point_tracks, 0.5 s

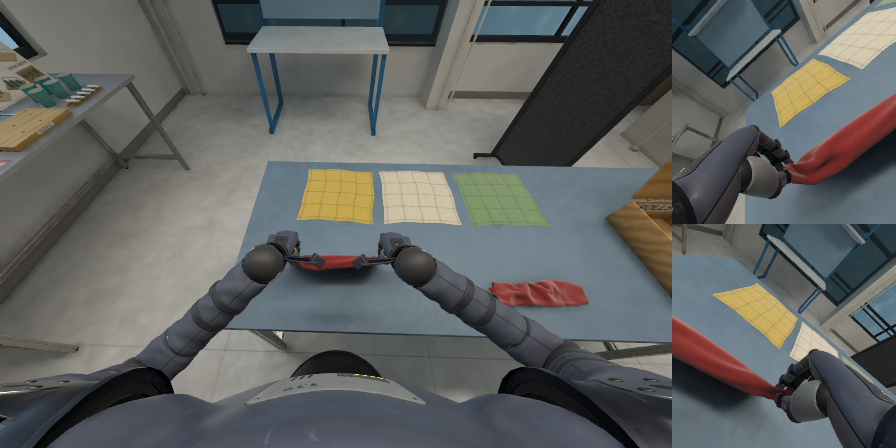R 136 98 647, 0 54 84, 2 -84 54, 0, tips 15 42 123, 21 56 126, 3 55 125, -12 50 122, -28 52 109. L -121 94 650, 0 54 84, -2 84 -54, 0, tips 16 -43 123, 22 -56 126, 5 -55 125, -12 -50 122, -28 -53 110. Base. Head 0 54. Camera 715, 0 -58 -81
0: (390.8, 236.6, 0.546)
1: (382.3, 260.2, 0.642)
2: (381.6, 253.8, 0.653)
3: (0.015, 0.042, 0.123)
4: (0.021, 0.056, 0.126)
5: (0.003, 0.055, 0.125)
6: (-0.012, 0.050, 0.122)
7: (-0.028, 0.052, 0.109)
10: (285.6, 234.8, 0.549)
11: (293.0, 258.6, 0.645)
12: (293.8, 252.2, 0.656)
13: (0.016, -0.043, 0.123)
14: (0.022, -0.056, 0.126)
15: (0.005, -0.055, 0.125)
16: (-0.012, -0.050, 0.122)
17: (-0.028, -0.053, 0.110)
base: (0.000, 0.000, 0.000)
head: (0.000, 0.948)

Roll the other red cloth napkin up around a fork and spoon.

0: (393.5, 243.0, 0.515)
1: (384.7, 268.5, 0.608)
2: (383.9, 261.8, 0.619)
3: (0.017, 0.057, 0.117)
4: (0.020, 0.045, 0.122)
5: (0.004, 0.050, 0.123)
10: (282.4, 241.3, 0.518)
11: (290.2, 267.1, 0.610)
12: (291.1, 260.4, 0.622)
13: (0.017, -0.056, 0.118)
14: (0.020, -0.046, 0.122)
15: (0.005, -0.051, 0.123)
16: (-0.012, -0.051, 0.122)
17: (-0.028, -0.054, 0.110)
head: (-0.002, 0.948)
